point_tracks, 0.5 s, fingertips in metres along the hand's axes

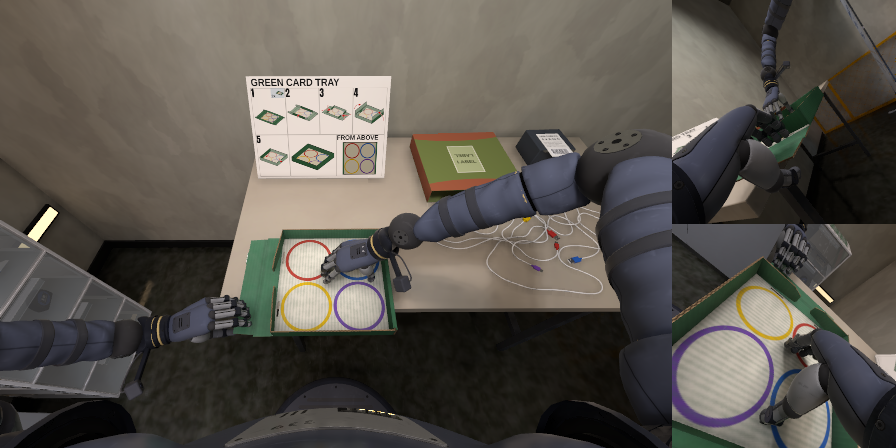R 34 137 699, -2 57 82, -100 0 -2, 96, tips 16 -7 124, 21 106 124, 4 106 125, -12 107 121, -28 104 103. L -224 236 637, 68 26 68, -68 57 46, 46, tips 15 -16 124, 21 -77 125, 4 -77 125, -12 -78 122, -27 -80 109. Base. Head 0 54. Camera 1463, 0 -58 -81
0: (351.5, 254.7, 0.601)
1: (371.2, 277.4, 0.700)
2: (325.3, 277.3, 0.698)
3 thumb: (0.016, -0.007, 0.124)
4 index: (0.021, 0.106, 0.124)
5 middle: (0.004, 0.106, 0.125)
6 ring: (-0.012, 0.107, 0.121)
7 little: (-0.028, 0.104, 0.103)
10: (182.6, 325.0, 0.555)
11: (230.4, 331.1, 0.653)
12: (245.4, 319.8, 0.622)
13 thumb: (0.015, -0.016, 0.124)
14 index: (0.021, -0.077, 0.125)
15 middle: (0.004, -0.077, 0.125)
16 ring: (-0.012, -0.078, 0.122)
17 little: (-0.027, -0.080, 0.109)
base: (0.000, 0.000, 0.000)
head: (0.000, 0.948)

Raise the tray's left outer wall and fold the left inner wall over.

0: (351.0, 257.6, 0.610)
1: (371.7, 279.9, 0.707)
2: (326.5, 280.5, 0.707)
3 thumb: (0.018, -0.008, 0.124)
5 middle: (0.003, 0.113, 0.124)
7 little: (-0.028, 0.105, 0.102)
10: (188.9, 307.0, 0.521)
11: (234.1, 318.1, 0.621)
12: (252.7, 305.8, 0.595)
13 thumb: (0.016, -0.016, 0.124)
14 index: (0.021, -0.078, 0.125)
17 little: (-0.027, -0.081, 0.109)
